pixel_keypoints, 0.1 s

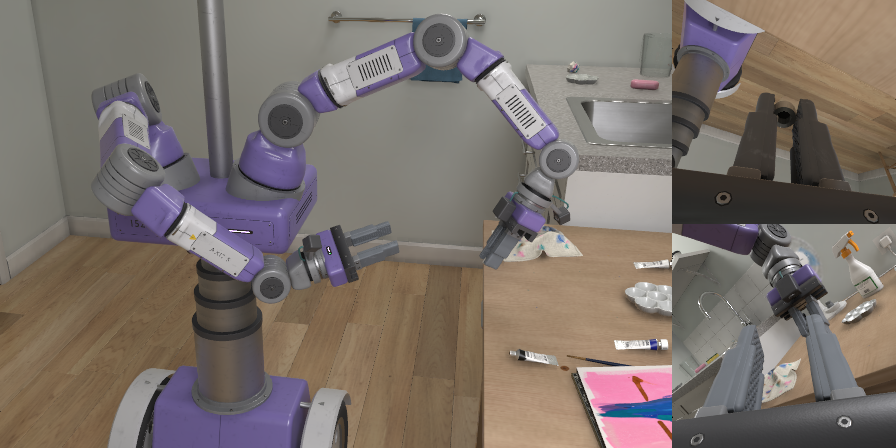R 94 26 1267, 95 -32 2, 27 76 -59, 34. L 295 65 1338, -48 82 32, 12 43 -90, 16. Camera 667, 0 -92 -39

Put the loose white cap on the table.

L699479512682568519677556515
